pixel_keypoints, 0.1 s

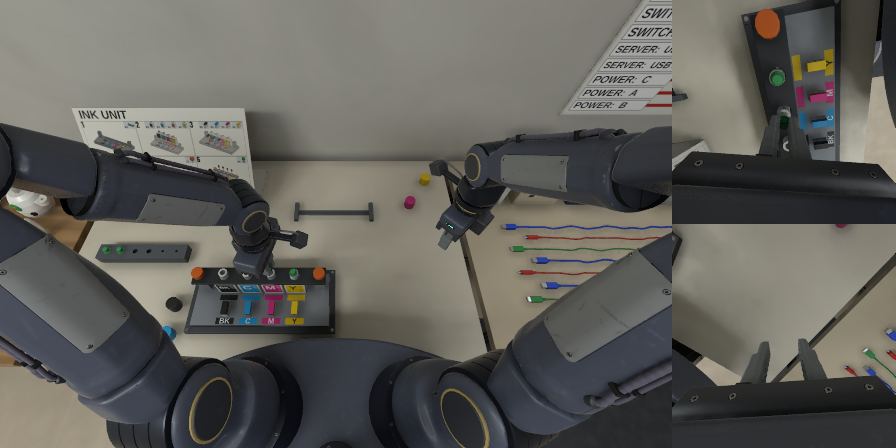R 245 28 663, 0 54 84, 73 -58 37, 35. L -149 93 673, 0 54 84, -25 82 -52, 10. Base. Head 0 57. Camera 1546, 0 -54 -84

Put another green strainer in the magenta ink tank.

R633469500 L420523509429570512433558504 B500500500
